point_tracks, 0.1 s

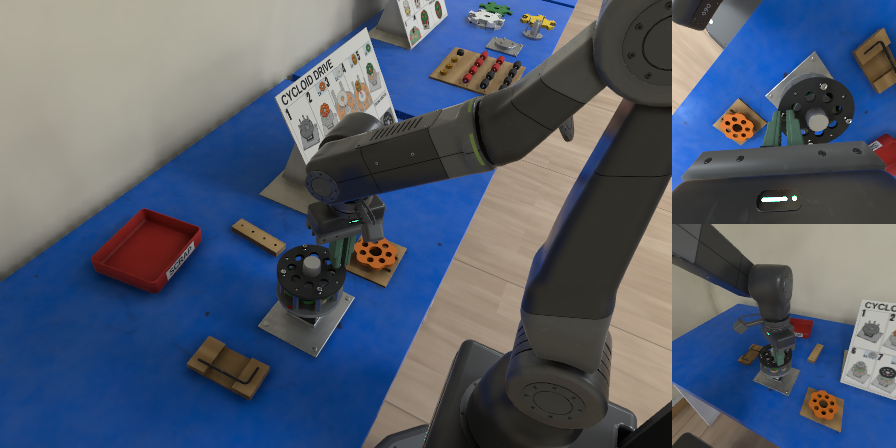R 7 57 802, -8 72 69, -90 25 -36, 7. Base. Camera 736, 9 -72 -69
0: (346.4, 203.4, 0.719)
1: (346.3, 254.8, 0.807)
2: (331.9, 259.2, 0.797)
base: (0.000, 0.000, 0.000)

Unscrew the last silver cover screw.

0: (346.5, 203.2, 0.719)
1: (344.5, 255.1, 0.806)
2: (333.8, 258.5, 0.798)
